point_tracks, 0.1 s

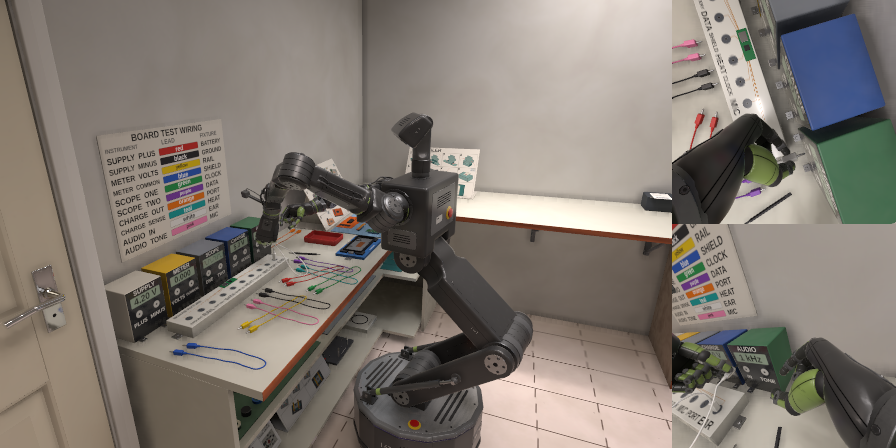R -203 4 1725, -42 78 -47, -91 -32 28, 12, tips 15 28 124, 15 66 125, 6 43 74, -10 41 66, -22 39 60. L -270 59 1600, -9 40 91, 24 -88 41, 2, tips 15 -34 124, 16 -57 125, 7 -45 64, -10 -43 57, -22 -42 52. Base. Camera 665, -2 -95 -32
0: (298.7, 201.9, 1.782)
1: (288.6, 225.2, 1.721)
2: (281.8, 222.7, 1.730)
3: (0.015, 0.028, 0.124)
4: (0.015, 0.066, 0.125)
5: (0.006, 0.043, 0.074)
6: (-0.010, 0.041, 0.066)
7: (-0.022, 0.039, 0.060)
10: (261.4, 226.2, 1.490)
11: (264.4, 236.1, 1.604)
12: (262.6, 241.3, 1.595)
13: (0.015, -0.034, 0.124)
14: (0.016, -0.057, 0.125)
15: (0.007, -0.045, 0.064)
16: (-0.010, -0.043, 0.057)
17: (-0.022, -0.042, 0.052)
base: (0.000, 0.000, 0.000)

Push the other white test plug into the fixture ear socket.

0: (298.7, 201.9, 1.782)
1: (288.6, 225.2, 1.721)
2: (281.8, 222.8, 1.729)
4: (0.015, 0.066, 0.126)
6: (-0.010, 0.040, 0.066)
7: (-0.022, 0.039, 0.059)
10: (261.4, 226.2, 1.490)
11: (264.3, 236.3, 1.604)
12: (262.7, 241.1, 1.595)
13: (0.017, -0.041, 0.122)
14: (0.017, -0.050, 0.123)
17: (-0.022, -0.042, 0.051)
